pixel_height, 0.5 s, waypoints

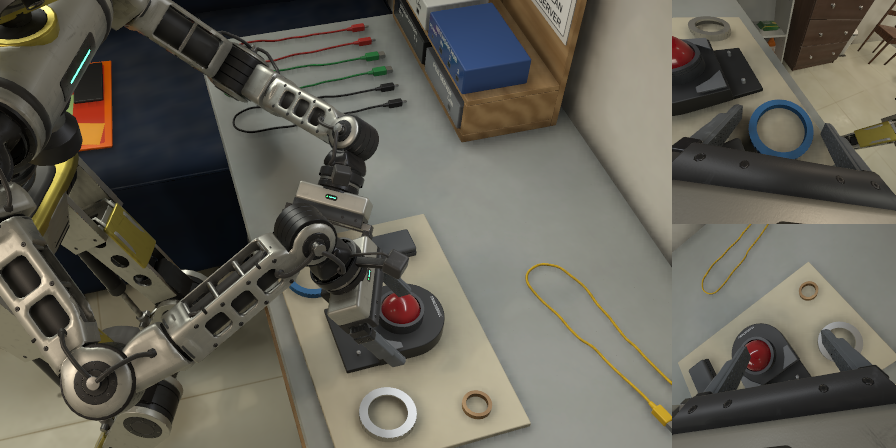R 87 955 700, 57 82 -2, -12 6 -99, 100. L -28 1030 856, -29 55 -78, -94 0 35, 110. Base. Camera 1055, 0 74 68, 100 -1 0

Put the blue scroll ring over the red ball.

R394353098507519537500 L313267026500500500468 B500500500
